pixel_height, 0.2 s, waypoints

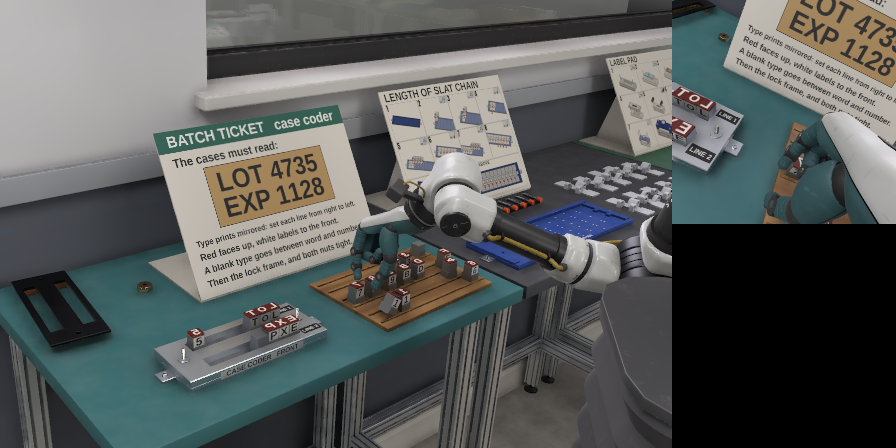R 77 550 1107, -21 96 -17, -64 -1 77, 14, tips 15 26 125, 15 67 125, 7 43 74, -10 40 66, -21 39 60. Base. Camera 637, 2 38 92, 100 -5 0

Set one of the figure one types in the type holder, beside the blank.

R387271088496499505501t500500499i499500500m500500500r500500500l500500500 B500500500
